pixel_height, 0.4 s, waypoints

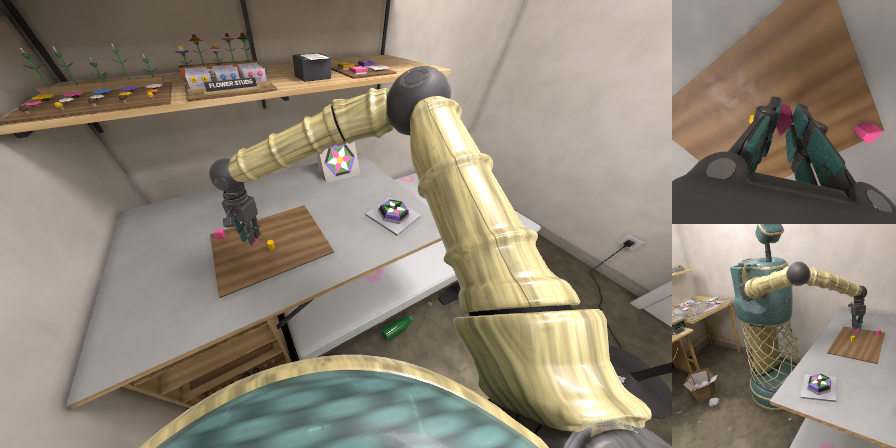R -288 551 516, -1 100 0, -92 -1 39, 18. Base. Head -10 44. Camera 653, 0 70 72, 100 0 0

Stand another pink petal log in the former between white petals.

R292222105500513501494 B500500500
